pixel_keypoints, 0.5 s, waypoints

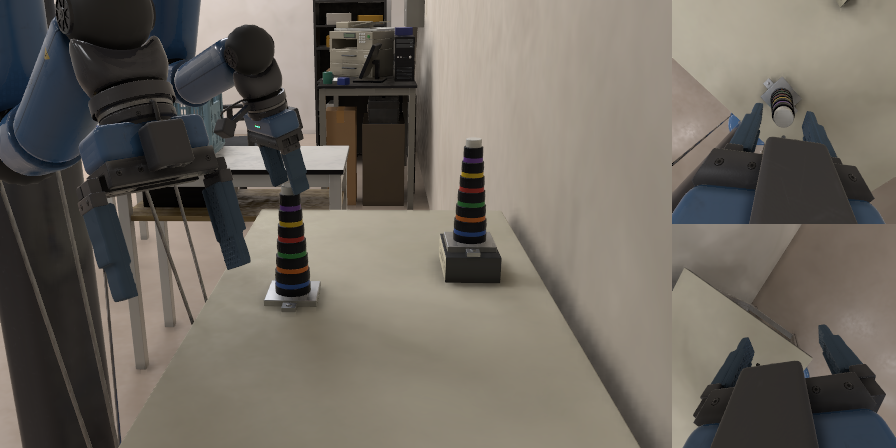R -127 37 570, 29 96 -3, -75 21 -63, 94. L -78 -72 1147, 24 87 43, 56 24 -79, 58. Base. Camera 480, -1 -95 -30

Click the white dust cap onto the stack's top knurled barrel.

R307358500 L434309493467417494442406494 B500500500
